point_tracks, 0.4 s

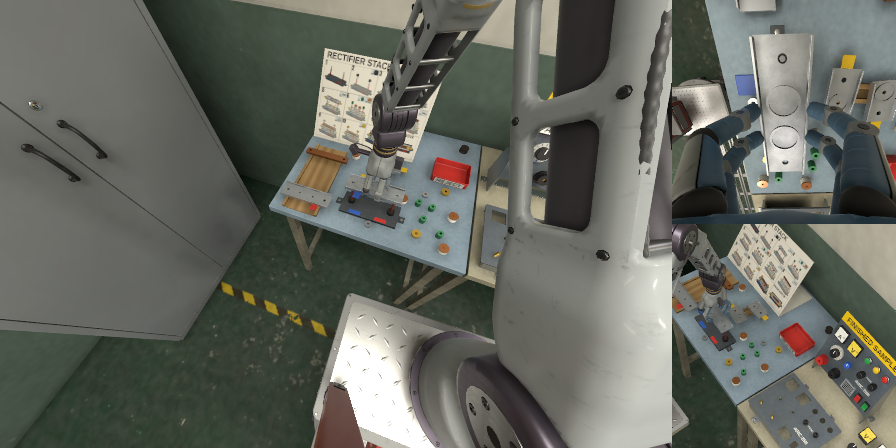R 120 -112 701, 0 48 88, 36 -82 45, 50, tips 18 -33 146, 18 33 146, -18 33 146, -18 -33 146. Camera 1502, 0 -48 -88
0: (381.6, 157.2, 0.596)
1: (371.2, 194.8, 0.685)
2: (377.8, 177.7, 0.717)
3: (0.018, -0.033, 0.146)
4: (0.018, 0.033, 0.146)
5: (-0.018, 0.033, 0.146)
6: (-0.018, -0.033, 0.146)

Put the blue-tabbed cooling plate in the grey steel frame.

0: (380.9, 159.9, 0.604)
1: (371.5, 194.7, 0.697)
2: (376.6, 181.4, 0.722)
3: (0.018, -0.011, 0.140)
4: (0.018, 0.001, 0.136)
5: (-0.018, 0.000, 0.135)
6: (-0.018, -0.001, 0.135)
